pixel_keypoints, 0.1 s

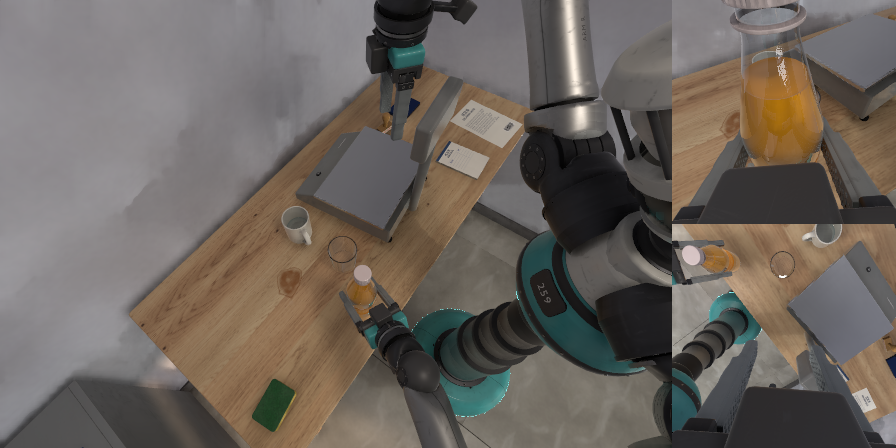R 89 -171 531, 6 49 87, -21 -85 49, 54. L 49 144 720, -37 -43 82, 89 -42 18, 60. Camera 893, -6 -49 -87

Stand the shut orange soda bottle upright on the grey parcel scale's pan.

R552274531552394525538348524 L549630474537564476507586478
